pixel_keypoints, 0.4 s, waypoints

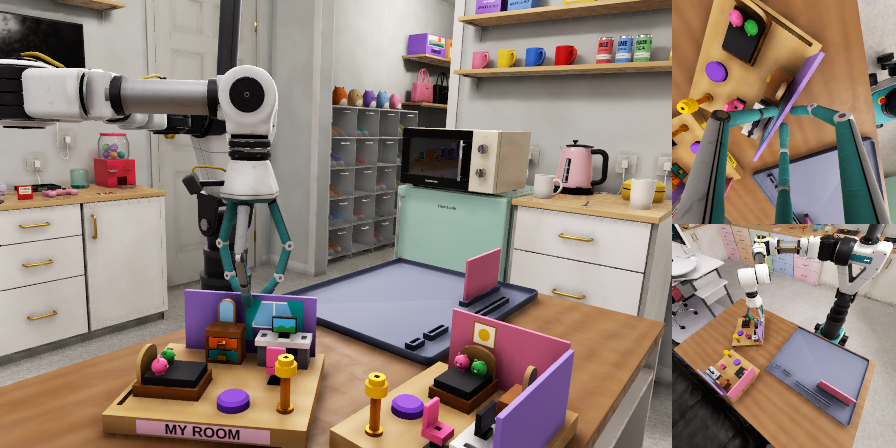R -128 107 764, -2 98 18, 8 -18 98, 22, tips 0 -18 199, 15 9 199, -15 9 199. Base. Camera 374, 3 -98 -20

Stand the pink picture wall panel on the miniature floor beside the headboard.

R418465499416589502421578497t500500500i500500500m500500500 B500500500
